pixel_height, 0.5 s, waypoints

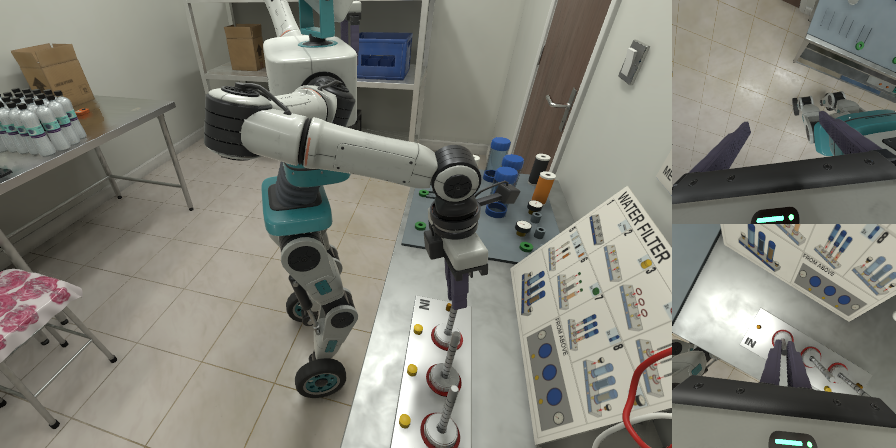R 201 484 426, 19 98 2, 9 0 -100, 10. L 39 257 1310, 0 100 0, 20 0 -98, 128. Base. Camera 633, -2 59 80, 100 3 0

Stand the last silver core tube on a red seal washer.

R455300140500500500518 B500500500
